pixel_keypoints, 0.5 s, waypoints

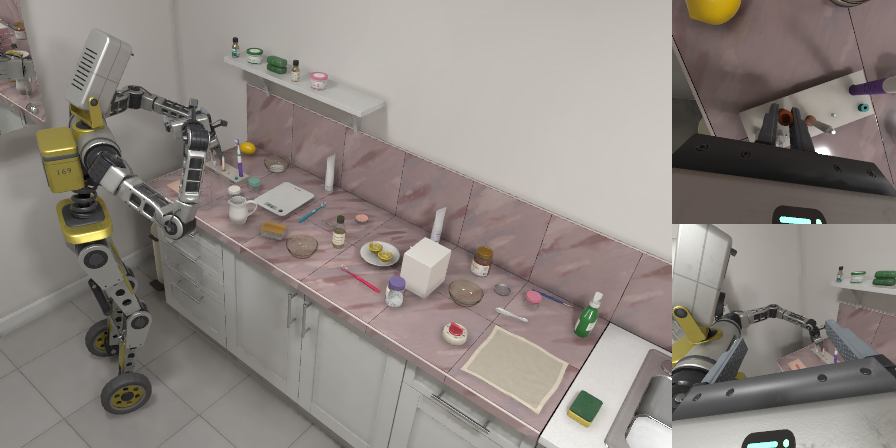R -487 -350 1832, -40 -49 77, 91 -27 30, 110. L -513 -302 2568, 33 68 65, 33 57 -76, 16. Base. Camera 1325, 8 -82 -57

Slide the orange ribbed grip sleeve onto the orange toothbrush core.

L367348461381383465380380460 B500500500
